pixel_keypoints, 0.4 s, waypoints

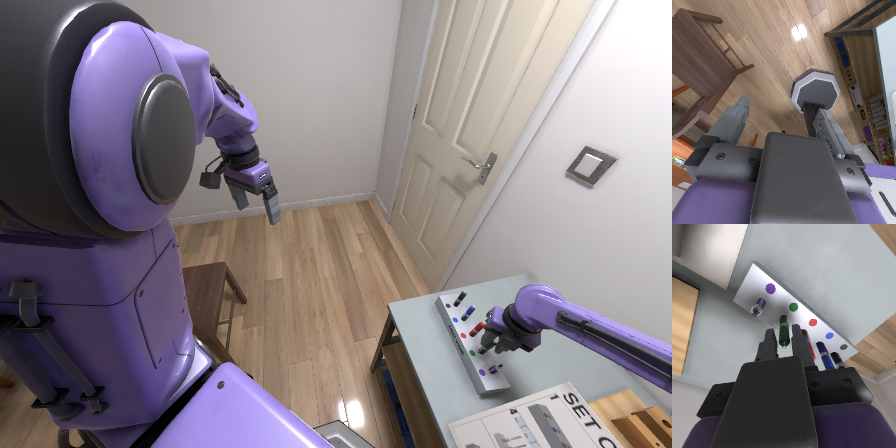R 416 318 598, 0 74 68, -82 -38 42, 24. L -185 -32 531, 0 74 68, 86 35 -38, 94. Base. Camera 758, 0 -73 -68

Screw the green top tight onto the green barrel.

R678647500661675519646678481 L408409500 B500500500
